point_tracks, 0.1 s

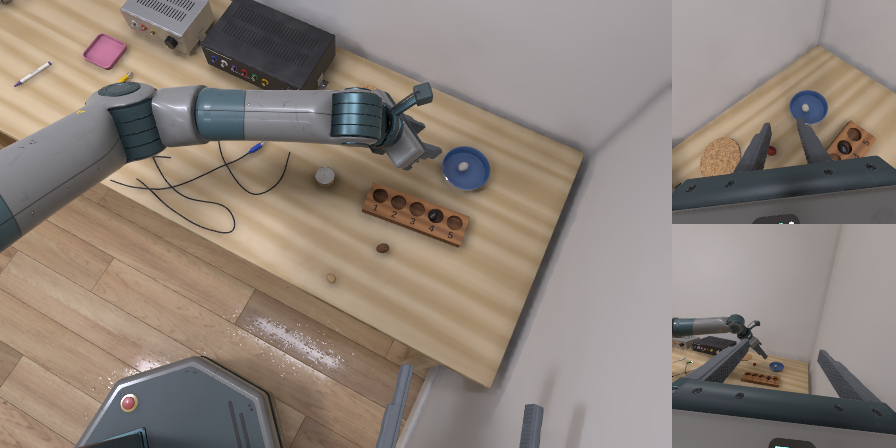R 141 184 507, 29 -88 38, 96 28 -8, 128. L 168 -157 889, 54 -3 84, 48 83 -28, 48. Camera 883, -1 -32 -95
0: (444.3, 521.0, 0.461)
1: (400.3, 374.1, 0.512)
2: (535.7, 417.4, 0.501)
10: (397.1, 130.6, 0.788)
11: (434.5, 153.6, 0.880)
12: (415.1, 125.5, 0.899)

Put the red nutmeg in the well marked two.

0: (444.3, 520.9, 0.461)
1: (400.4, 374.0, 0.512)
2: (535.9, 417.4, 0.501)
10: (371.4, 124.0, 0.803)
11: (409.9, 148.0, 0.895)
12: (391.4, 120.5, 0.914)
